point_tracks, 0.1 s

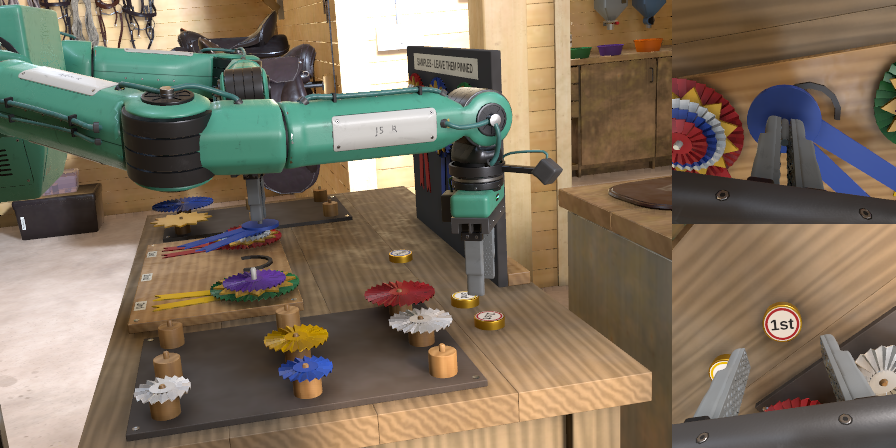R 189 69 1032, 8 97 24, -36 25 -90, 60. L -133 -19 1358, 8 97 25, -18 26 -95, 6. Base. Camera 1281, -8 -97 -24
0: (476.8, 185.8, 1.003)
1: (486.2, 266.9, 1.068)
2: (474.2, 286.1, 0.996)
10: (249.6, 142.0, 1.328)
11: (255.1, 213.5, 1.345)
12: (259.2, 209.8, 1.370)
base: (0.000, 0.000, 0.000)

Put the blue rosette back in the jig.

0: (476.8, 185.8, 1.003)
1: (486.2, 267.0, 1.068)
2: (474.2, 286.2, 0.996)
10: (245.3, 143.7, 1.322)
11: (250.4, 215.2, 1.341)
12: (255.4, 212.2, 1.360)
